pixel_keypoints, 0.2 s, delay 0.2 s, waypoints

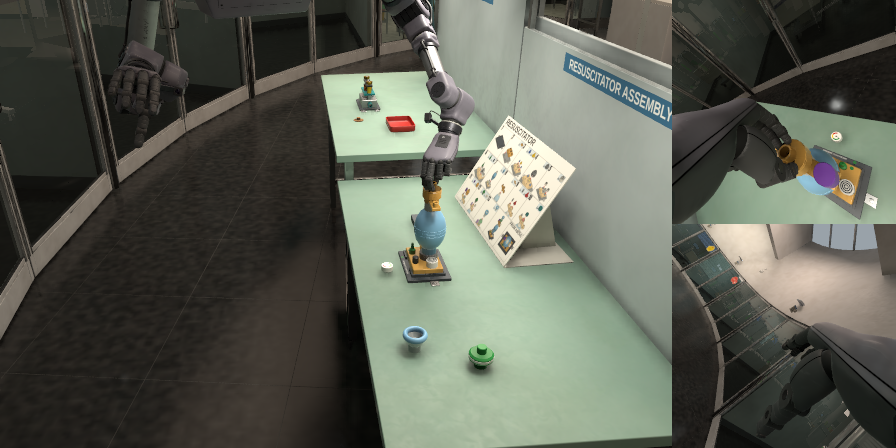R -330 -168 1023, 1 93 -38, 38 -35 -85, 96, tips 15 -12 123, 26 105 124, 5 106 125, -16 106 122, -40 102 103. L 265 -113 1645, 2 88 47, 53 -41 74, 28, tips 15 -25 124, 22 -68 126, 5 -68 125, -11 -40 66, -27 -38 59. Base. Camera 916, -2 -89 -45

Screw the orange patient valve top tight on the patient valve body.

R314265499303376500311325500t500500500 L596375500594433499594442500t500499500i500499500m500500500r500499499l500500500 B500500500
